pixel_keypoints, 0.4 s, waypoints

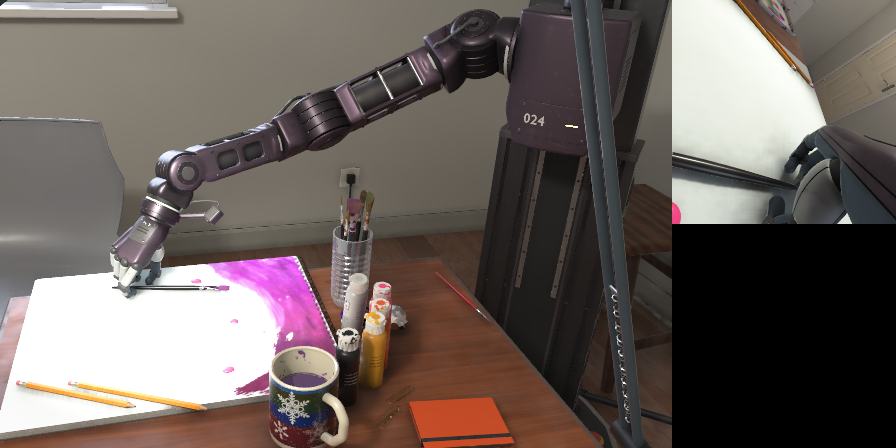R -313 106 1044, -20 85 49, -42 38 -83, 15, tips 14 20 91, 14 59 91, 5 36 62, -8 34 56, -17 33 50. Camera 572, 4 -90 -43

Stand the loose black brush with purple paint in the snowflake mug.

R309503500311592497299604503t501505500i501494501m501500500r501500500l499500500
